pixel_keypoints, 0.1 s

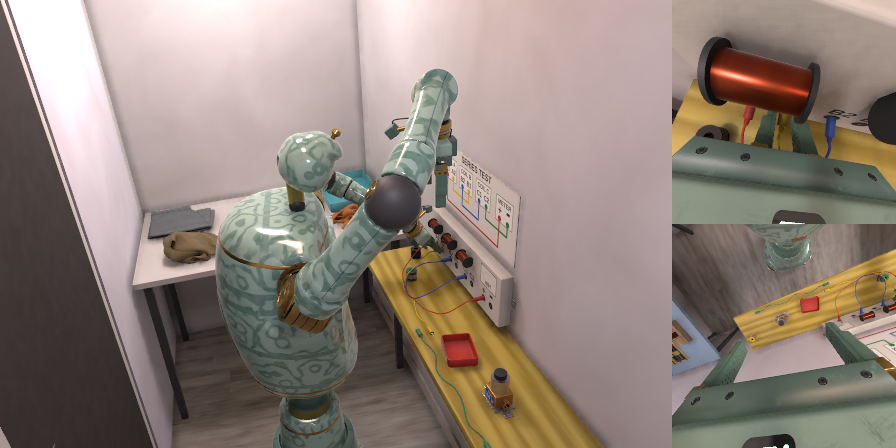R 207 -73 1153, 8 88 46, -8 -46 89, 110. L 359 85 1911, 71 52 48, 26 44 -86, 23. Base. Camera 1072, -8 -88 -46

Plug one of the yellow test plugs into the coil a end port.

R596367500 L578508500603540497596529503 B500500500
